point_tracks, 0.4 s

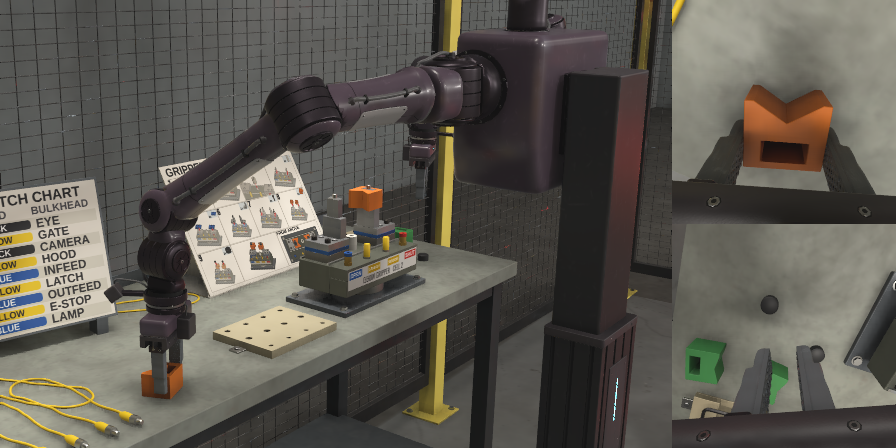R 202 -75 2248, -2 97 26, -23 25 -94, 20. L -276 254 1554, -2 97 26, 22 -25 94, 55. Base. Camera 657, 1 -97 -25
0: (422.2, 141.7, 2.217)
1: (421.1, 189.7, 2.267)
2: (418.7, 193.3, 2.230)
10: (165.2, 308.4, 1.523)
11: (176.1, 367.9, 1.590)
12: (158.4, 386.4, 1.519)
base: (0.000, 0.000, 0.000)

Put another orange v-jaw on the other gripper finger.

0: (411.0, 149.1, 2.214)
1: (407.1, 195.7, 2.276)
2: (410.7, 202.1, 2.213)
10: (174.4, 275.5, 1.549)
11: (185.6, 336.7, 1.610)
12: (167.1, 350.8, 1.550)
